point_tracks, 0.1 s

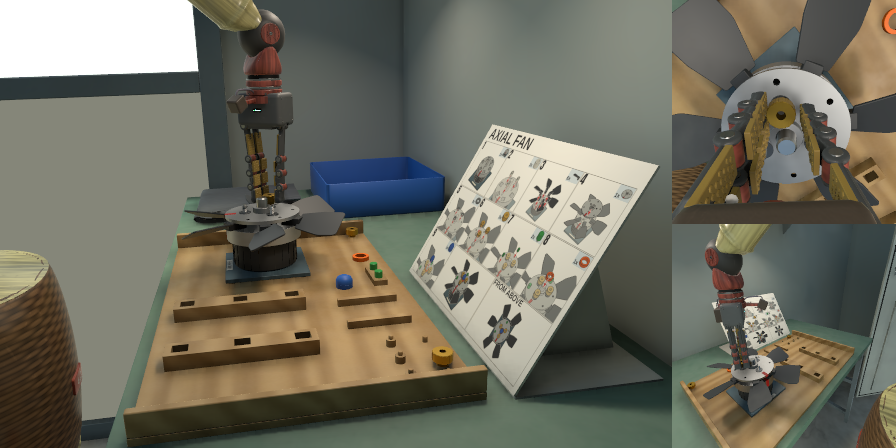R -124 -62 1083, 2 96 27, 89 10 -44, 29. Base. Camera 387, -3 -96 -28
0: (265.1, 124.9, 1.050)
1: (257.5, 188.7, 1.094)
2: (279.8, 190.8, 1.072)
base: (0.000, 0.000, 0.000)

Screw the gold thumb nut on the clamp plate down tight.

0: (271.4, 123.8, 1.067)
1: (264.1, 186.7, 1.110)
2: (285.9, 188.6, 1.089)
